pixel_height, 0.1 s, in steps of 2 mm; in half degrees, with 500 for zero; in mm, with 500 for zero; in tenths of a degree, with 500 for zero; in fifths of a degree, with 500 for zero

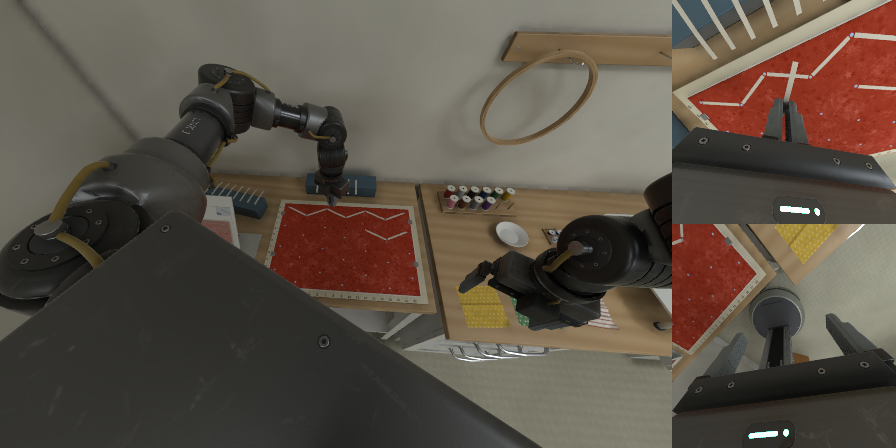R 292 413 105, 0 100 0, 85 0 -53, 110. L -15 619 512, 0 100 0, 77 0 -64, 6. Base. Head 32 56. Camera 1521, 0 83 56, 100 0 0

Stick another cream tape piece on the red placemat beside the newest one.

R498303554 L342215443500532500501 B500500500
